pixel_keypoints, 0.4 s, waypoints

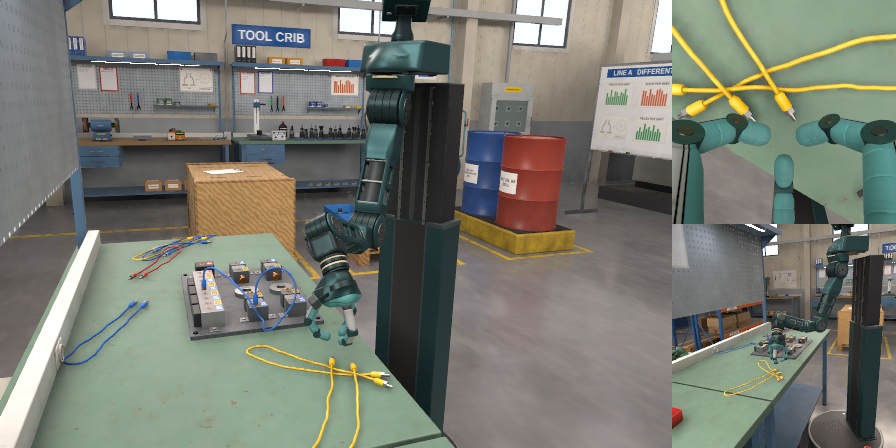R 2 253 1114, -2 97 24, -49 -21 84, 27, tips 0 -22 136, 18 11 136, -19 11 136. Base. Camera 1414, 2 -97 -24

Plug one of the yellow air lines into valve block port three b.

R499630498503715496491699501t500500500i500500500m500500500 B500500500
